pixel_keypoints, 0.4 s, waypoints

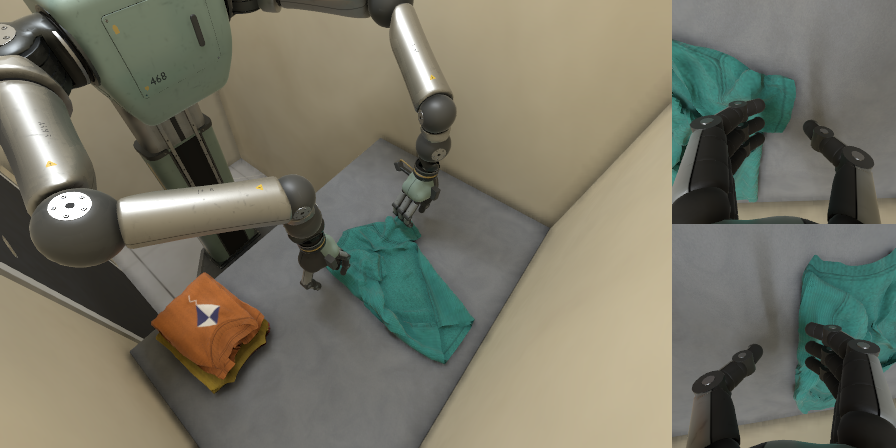R -22 124 783, 18 58 79, 68 -65 32, 49, tips 0 -34 145, 23 33 147, 0 33 147, -23 33 147. L 218 -31 898, 0 63 78, 84 -42 34, 45, tips 0 32 145, 23 -30 147, 0 -30 147, -23 -30 147. Base. Camera 785, -2 -57 -82

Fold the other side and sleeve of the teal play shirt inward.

R483517544482572538503540541t500500500i500500500m500500500r500500500 L585437510586475510566490508t500500500i500500500m500500500r500501500 B500500500
